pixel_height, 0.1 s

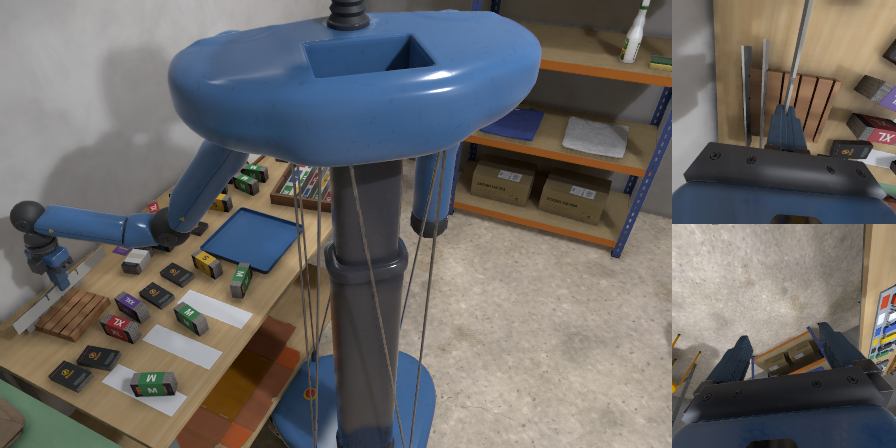R 273 898 1390, 5 95 32, -73 -18 66, 94. L -744 950 941, -2 100 0, 93 2 -38, 2. Base. Camera 1040, -2 63 77, 100 3 0

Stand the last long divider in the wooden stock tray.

R431161142 L080266099499517506498 B500500500
